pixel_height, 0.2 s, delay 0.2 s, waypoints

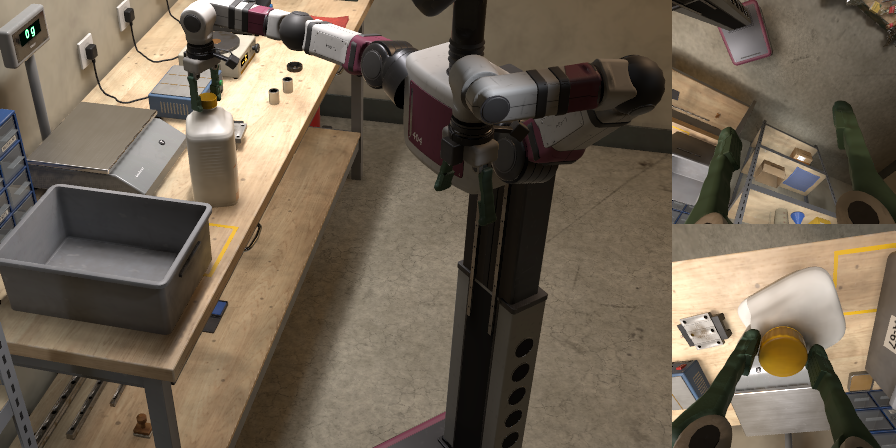R -326 1073 1998, 0 100 -1, -57 -1 -82, 52. L 199 839 1220, 0 100 0, 52 0 -85, 100. Camera 1340, -1 59 81, 100 1 0

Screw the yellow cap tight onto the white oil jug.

R206098268501500500460 L465199501500500500500
